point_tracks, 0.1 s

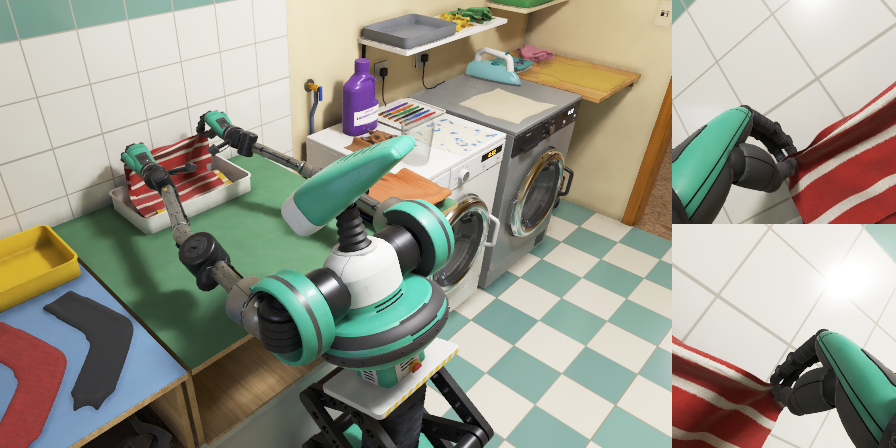R -435 -303 1800, -61 14 78, -38 -92 -13, 0, tips 14 38 124, 23 49 125, 6 49 124, -10 43 56, -22 42 51. L -603 -191 1675, -54 10 84, 38 91 14, 0, tips 17 -40 123, 24 -55 125, 6 -55 124, -11 -43 56, -22 -42 51. Base. Camera 1791, 0 -83 -55
0: (217.1, 118.8, 1.706)
1: (201.8, 132.4, 1.801)
2: (199.3, 126.6, 1.798)
3: (0.014, 0.038, 0.124)
4: (0.023, 0.049, 0.125)
5: (0.006, 0.049, 0.124)
6: (-0.010, 0.043, 0.056)
7: (-0.022, 0.042, 0.051)
10: (145.0, 151.5, 1.575)
11: (136.4, 162.8, 1.676)
12: (133.5, 156.6, 1.674)
13: (0.017, -0.040, 0.123)
14: (0.024, -0.055, 0.125)
15: (0.006, -0.055, 0.124)
16: (-0.011, -0.043, 0.056)
17: (-0.022, -0.042, 0.051)
base: (0.000, 0.000, 0.000)

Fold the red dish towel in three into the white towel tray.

0: (218.2, 121.8, 1.708)
1: (204.0, 137.2, 1.803)
2: (201.3, 131.6, 1.802)
3: (0.017, 0.058, 0.117)
4: (0.021, 0.041, 0.122)
5: (0.005, 0.042, 0.120)
6: (-0.010, 0.042, 0.056)
7: (-0.021, 0.041, 0.051)
10: (145.8, 154.3, 1.577)
11: (138.0, 167.7, 1.678)
12: (135.0, 161.7, 1.676)
13: (0.017, -0.056, 0.117)
14: (0.022, -0.047, 0.122)
15: (0.005, -0.048, 0.121)
16: (-0.011, -0.044, 0.055)
17: (-0.021, -0.041, 0.051)
